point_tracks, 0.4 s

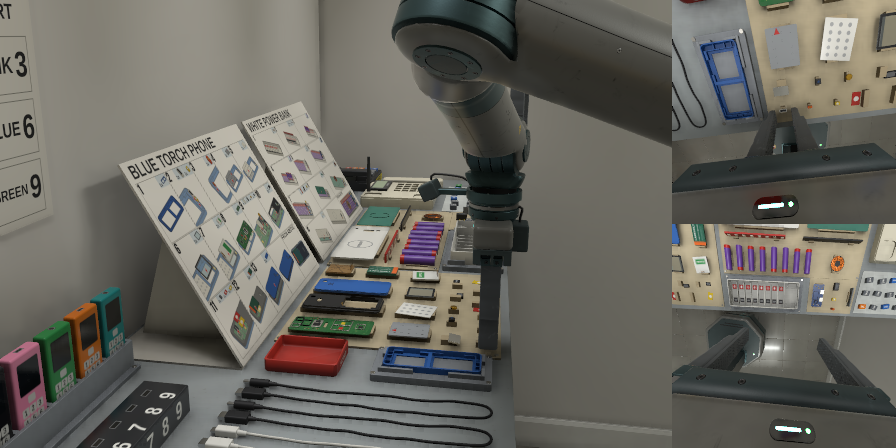R 357 -188 1389, 1 97 25, 31 -25 92, 128. L 206 149 962, 1 97 25, 21 -25 95, 28. Base. Camera 412, -1 -97 -26
0: (520.8, 64.2, 1.359)
1: (514.6, 131.9, 1.321)
2: (520.2, 122.7, 1.457)
10: (490.7, 248.3, 0.931)
11: (487.1, 326.3, 0.985)
12: (486.9, 340.5, 0.939)
base: (0.000, 0.000, 0.000)

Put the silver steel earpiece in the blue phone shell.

0: (520.8, 64.1, 1.359)
1: (514.7, 131.8, 1.321)
2: (520.2, 122.6, 1.457)
10: (490.4, 254.9, 0.933)
11: (486.7, 332.4, 0.986)
12: (486.6, 346.9, 0.941)
